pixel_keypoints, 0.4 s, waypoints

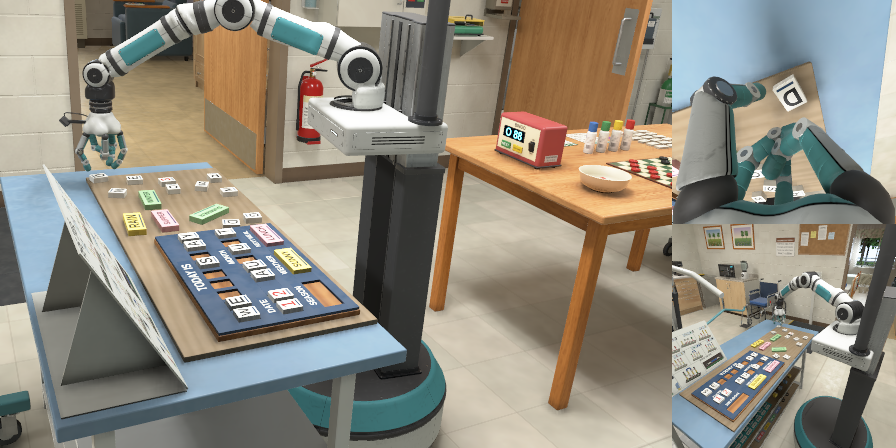R -649 -169 1963, -7 93 37, 72 -21 66, 50, tips 0 -47 147, -20 7 93, 15 21 147, -15 21 147, 13 4 122. Base. Camera 684, 7 -93 -37

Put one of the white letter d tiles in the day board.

R266351509253416509281410509t500500500i500500500m499499500r500500500l501501499 B500500500
